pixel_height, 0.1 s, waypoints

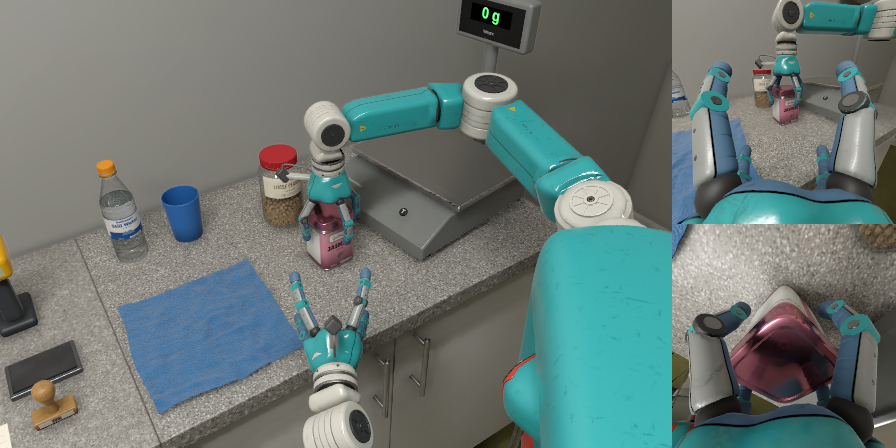R -30 671 881, -1 100 0, 83 0 56, 92, tips 0 -53 123, 53 0 123, 0 53 123, -53 0 123. L -25 618 627, -4 -16 99, 72 -69 -8, 126, tips 0 73 123, 73 0 123, 0 -73 123, -73 0 123. Camera 750, -2 60 80, 100 3 0

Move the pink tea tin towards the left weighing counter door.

R329224079500502501490t500510500i492500500m500492500r508500500 L330297132500500501500
